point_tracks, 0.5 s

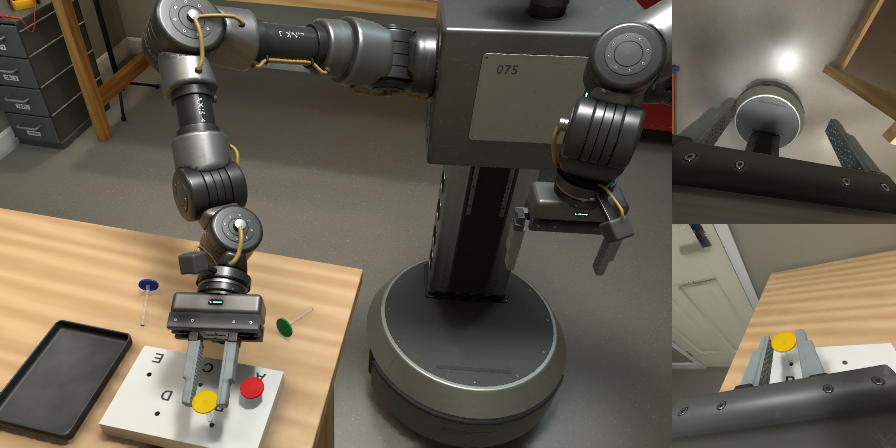R -151 200 650, -4 86 -51, -100 -3 3, 29. L 305 53 774, 0 76 65, -100 -6 7, 110. Camera 654, 0 -76 -65
0: (220.3, 298.7, 0.710)
1: (226.2, 395.3, 0.649)
2: (184.6, 393.7, 0.650)
10: (578.7, 192.4, 0.696)
11: (506.6, 257.9, 0.779)
12: (602.5, 264.0, 0.769)

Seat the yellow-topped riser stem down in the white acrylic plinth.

0: (220.8, 302.1, 0.714)
1: (214.5, 398.1, 0.653)
2: (197.6, 397.4, 0.654)
10: (578.9, 192.6, 0.695)
11: (506.7, 258.0, 0.779)
12: (602.6, 264.1, 0.769)
